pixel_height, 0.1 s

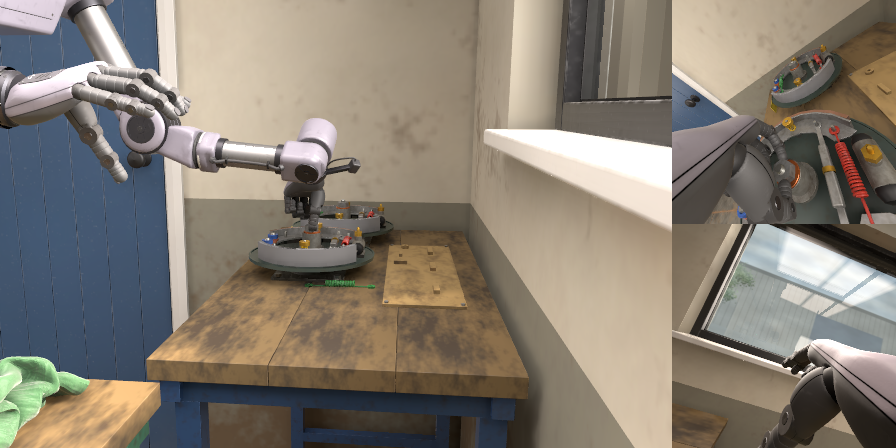R -213 36 699, 72 67 18, 69 -68 -25, 96, tips 15 -12 123, 26 105 124, 5 106 125, -16 106 122, -40 102 103. L -53 261 1290, -2 100 0, 25 0 -97, 12, tips 13 -27 108, 22 -64 109, 5 -44 68, -11 -40 60, -27 -38 55. Base. Camera 346, 0 19 98, 100 0 0

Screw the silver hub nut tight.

R146138310i500500500 L310230085500518500488t505483493i499518490m500500497r500499497l500499499 B500500500
